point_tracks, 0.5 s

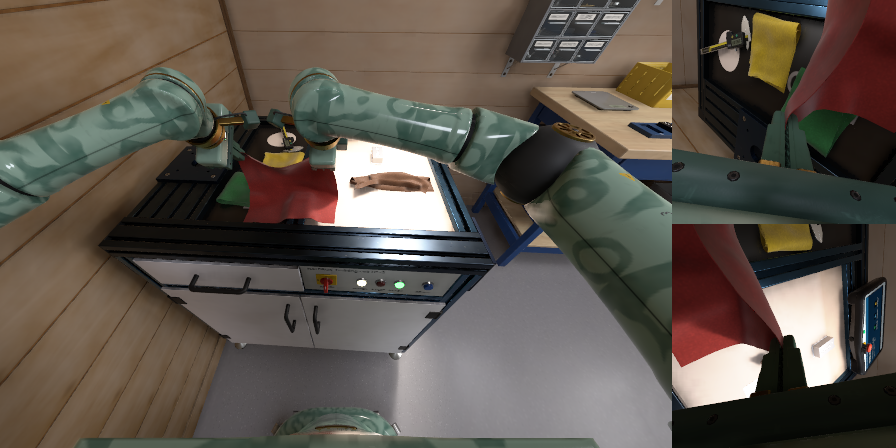R -22 -161 521, 1 1 100, 3 -100 1, 2. L -230 -164 528, 2 2 100, -3 100 -2, 2. Base. Head 0 49. Camera 1326, 0 -66 -75
0: (322.1, 132.3, 0.402)
1: (325.4, 158.6, 0.521)
2: (325.8, 149.3, 0.522)
10: (207.5, 131.5, 0.408)
11: (237.4, 158.0, 0.528)
12: (237.7, 148.8, 0.528)
base: (0.000, 0.000, 0.000)
head: (0.000, 0.850)

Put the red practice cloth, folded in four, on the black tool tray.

0: (322.4, 139.7, 0.408)
1: (325.5, 164.5, 0.528)
2: (325.8, 154.3, 0.528)
10: (209.2, 139.4, 0.413)
11: (238.2, 163.5, 0.533)
12: (238.5, 155.2, 0.533)
head: (0.002, 0.851)
